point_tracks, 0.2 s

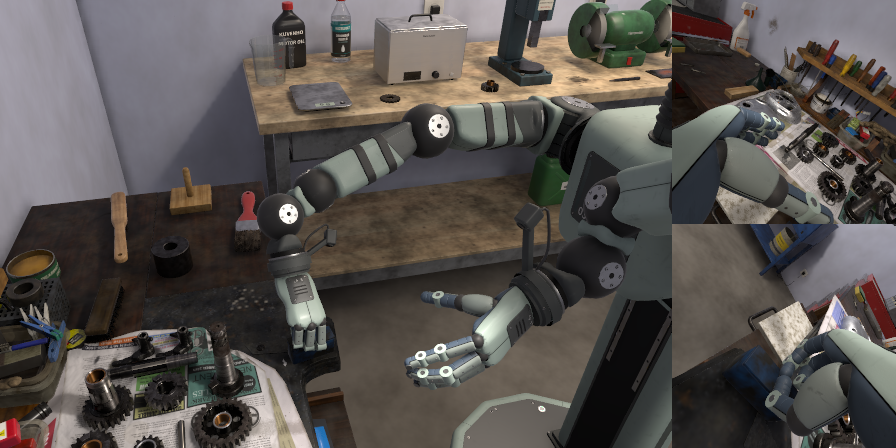R -42 185 796, -5 85 53, 39 50 -77, 0, tips 15 36 85, 17 46 86, 5 37 60, -8 34 54. L 97 118 577, -90 11 43, 28 -63 73, 81, tips 13 10 103, 18 -89 104, 3 -89 105, -11 -90 102. Camera 630, -1 -82 -57
0: (309.4, 281.8, 0.732)
1: (305.4, 338.5, 0.804)
2: (309.9, 347.3, 0.788)
3: (0.015, 0.036, 0.085)
4: (0.017, 0.046, 0.086)
5: (0.005, 0.037, 0.060)
6: (-0.008, 0.034, 0.054)
10: (535.6, 326.5, 0.525)
11: (427.9, 296.0, 0.613)
12: (414.1, 366.2, 0.540)
13: (0.013, 0.010, 0.103)
14: (0.018, -0.089, 0.104)
15: (0.003, -0.089, 0.105)
16: (-0.011, -0.090, 0.102)

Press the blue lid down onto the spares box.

0: (307.2, 283.3, 0.733)
1: (303.5, 339.8, 0.805)
2: (308.0, 348.6, 0.789)
3: (0.016, 0.047, 0.082)
4: (0.018, 0.034, 0.083)
5: (0.005, 0.037, 0.059)
6: (-0.008, 0.034, 0.052)
10: (530.7, 327.9, 0.525)
11: (423.9, 297.4, 0.614)
12: (409.6, 367.7, 0.541)
